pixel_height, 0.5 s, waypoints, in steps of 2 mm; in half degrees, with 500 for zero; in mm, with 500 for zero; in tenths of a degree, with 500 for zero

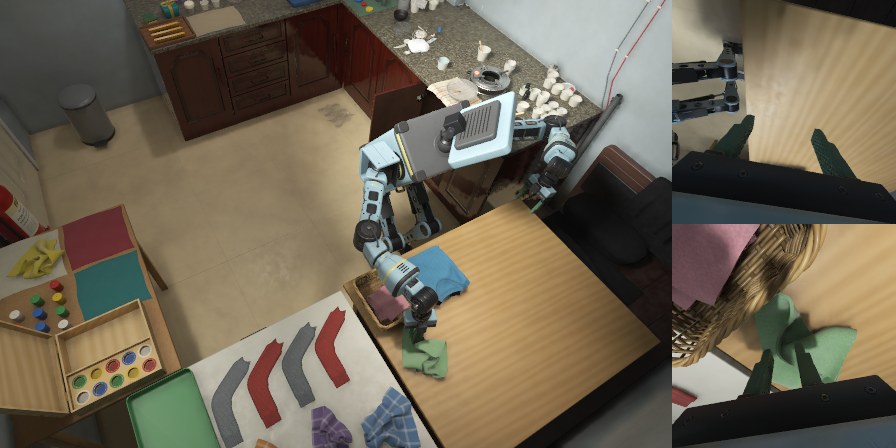R 335 1532 562, 2 98 -20, 100 -1 7, 30. L 848 1453 1112, -30 94 -15, 45 0 -89, 79. Base. Camera 2361, 2 83 56, 100 -3 0

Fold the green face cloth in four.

R414336401
